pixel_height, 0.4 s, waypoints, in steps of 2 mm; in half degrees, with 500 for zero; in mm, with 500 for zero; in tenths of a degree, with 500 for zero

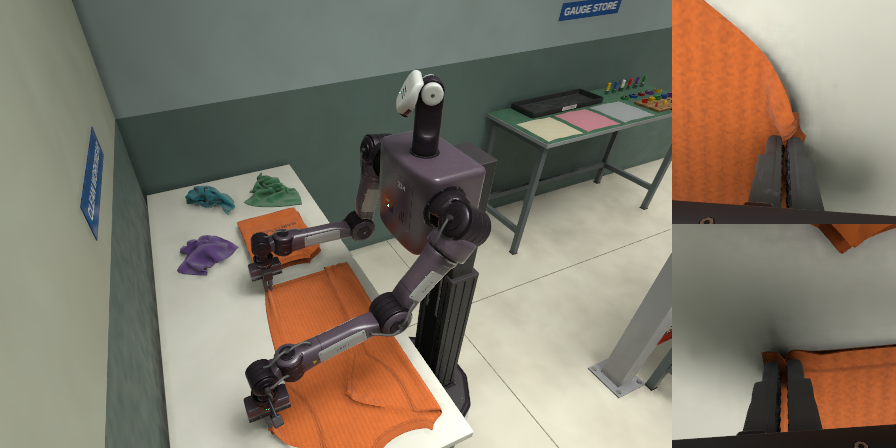R -283 1106 1095, 0 100 0, 92 0 38, 5. L -207 1106 585, 0 100 -1, -92 0 -39, 3. Base. Camera 1921, -2 60 80, 100 3 0

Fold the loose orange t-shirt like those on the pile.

R269284413500500500502 L278409429500500499497 B500500500
